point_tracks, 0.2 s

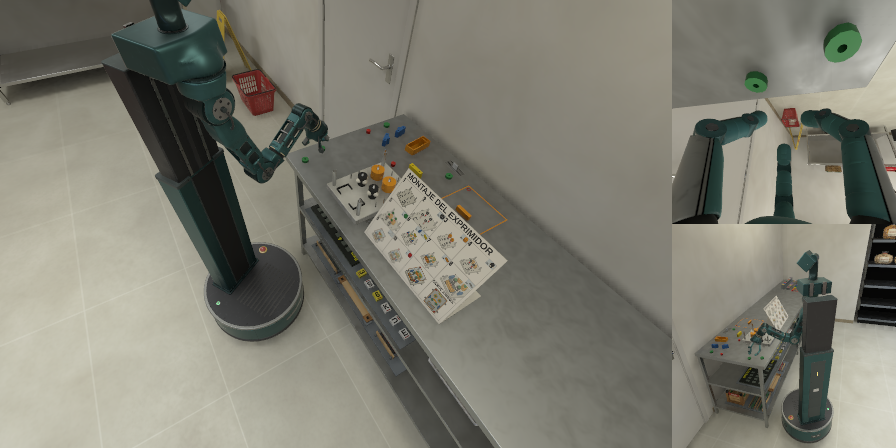R -104 -393 1469, -19 1 98, -94 -29 -17, 46, tips 0 -31 152, 27 16 152, -27 16 152. Base. Camera 1005, 3 -61 -79
0: (315.3, 128.0, 1.351)
1: (318.9, 138.4, 1.475)
2: (304.9, 133.5, 1.463)
3: (0.000, -0.031, 0.152)
4: (0.027, 0.016, 0.152)
5: (-0.027, 0.016, 0.152)
base: (0.000, 0.000, 0.000)

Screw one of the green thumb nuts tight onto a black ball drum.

0: (310.1, 128.9, 1.356)
1: (313.7, 143.8, 1.476)
2: (299.1, 143.8, 1.460)
4: (0.028, 0.015, 0.152)
5: (-0.027, 0.015, 0.152)
